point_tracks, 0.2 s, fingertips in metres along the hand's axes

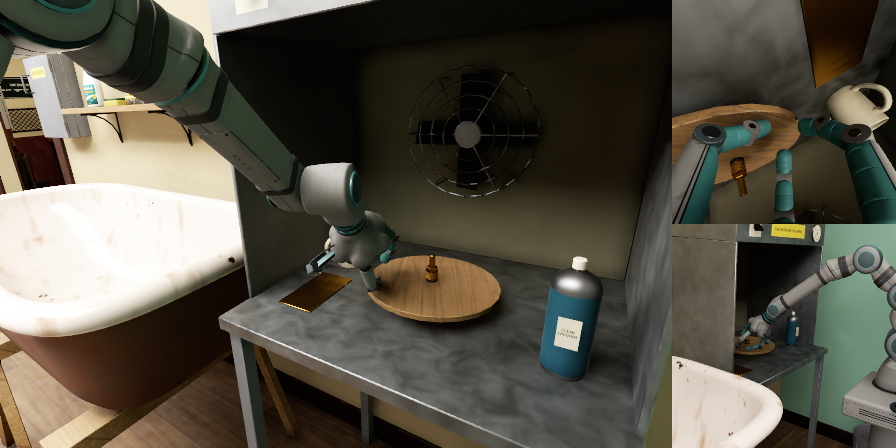R 81 93 824, 30 52 80, -9 -82 57, 41, tips 0 -30 179, 27 15 179, -27 15 179. Camera 431, -5 -95 -32
0: (358.3, 238.5, 0.728)
1: (374.3, 278.0, 0.806)
2: (370.2, 253.3, 0.841)
3 thumb: (0.000, -0.030, 0.179)
4 index: (0.027, 0.015, 0.179)
5 middle: (-0.027, 0.015, 0.179)

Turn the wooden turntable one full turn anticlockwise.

0: (363.6, 251.7, 0.684)
1: (382.4, 292.9, 0.759)
2: (376.3, 264.0, 0.798)
3 thumb: (0.000, -0.038, 0.182)
4 index: (0.027, 0.016, 0.179)
5 middle: (-0.026, 0.015, 0.178)
